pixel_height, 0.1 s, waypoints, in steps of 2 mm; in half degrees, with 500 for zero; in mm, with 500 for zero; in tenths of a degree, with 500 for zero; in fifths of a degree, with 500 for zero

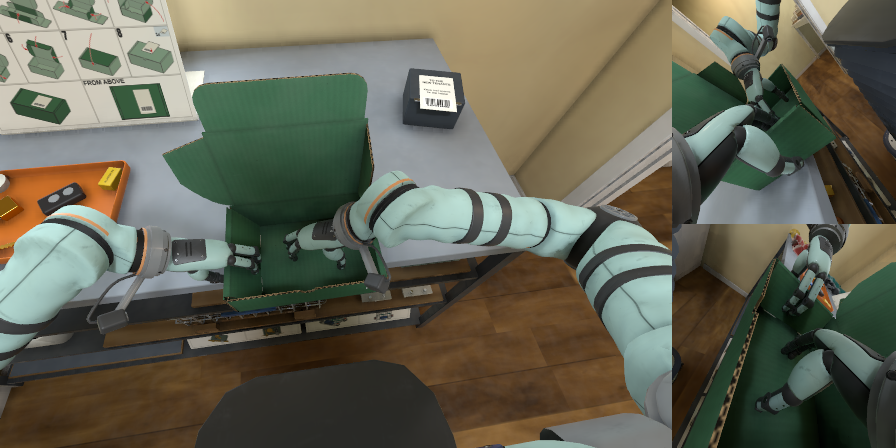R -21 470 205, -1 100 0, -97 -1 24, 69, tips 13 -2 104, 18 79 106, 4 81 104. L -149 452 171, 20 98 7, -93 21 -29, 38, tips 13 -19 104, 18 -68 105, 3 -70 105. Base. Head -8 50. Camera 1304, 2 86 51, 100 -2 0

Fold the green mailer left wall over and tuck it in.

R317260412499500498498t500502501i500500500m500500501 L236273424497500508496t499497500i501500500m500502500 B501500500 E502501
